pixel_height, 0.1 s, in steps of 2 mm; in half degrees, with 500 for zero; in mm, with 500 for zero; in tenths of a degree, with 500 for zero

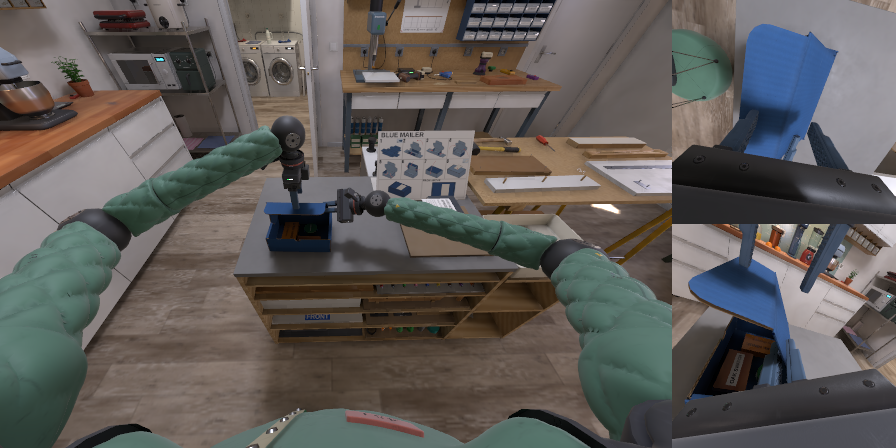R -60 529 606, -95 25 18, 0 -58 82, 8. L -126 457 575, -1 100 0, 1 0 100, 70. Base. Camera 1429, 0 71 70, 100 0 0

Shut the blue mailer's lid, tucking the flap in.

R319207449499500500492 L298201477500500498495 B500500500
